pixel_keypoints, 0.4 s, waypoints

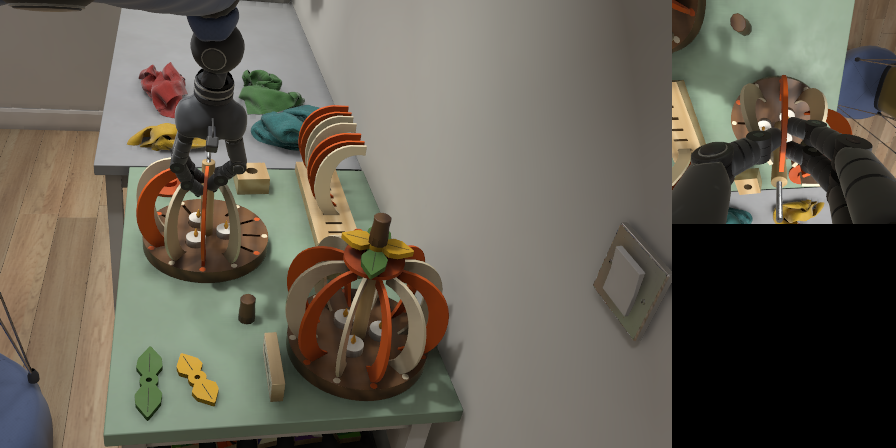R -222 -74 1173, -20 69 70, -98 -9 -19, 0, tips 0 -12 176, 15 10 178, -15 10 177. Base. Camera 830, 13 -81 -57

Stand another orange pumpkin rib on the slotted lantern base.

R375361508377444507363442506t500525487i500480490m500482492 B500500500
